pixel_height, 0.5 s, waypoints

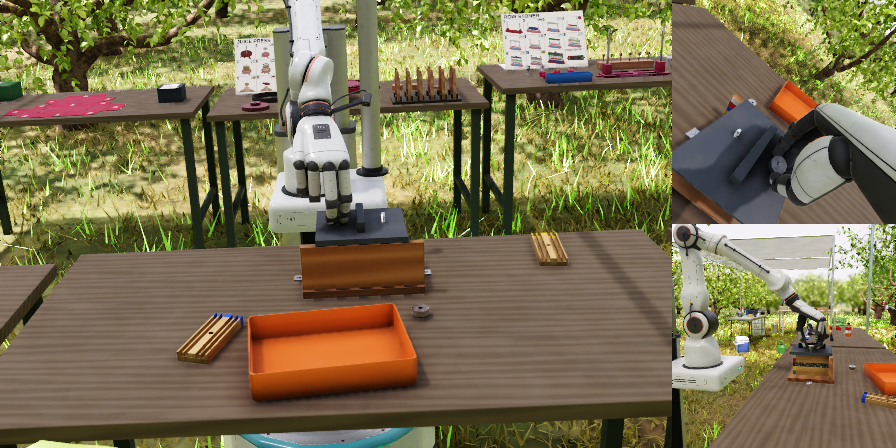R -27 524 1507, -1 100 0, 13 0 -99, 21, tips 21 44 176, 34 89 178, 8 85 177, -14 57 90, -30 56 81. Base. Camera 667, -2 34 94, 100 5 0

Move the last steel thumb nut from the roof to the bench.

R334206154500487499485t501512497i499491497m500494498r500501493l500502494 B500500500
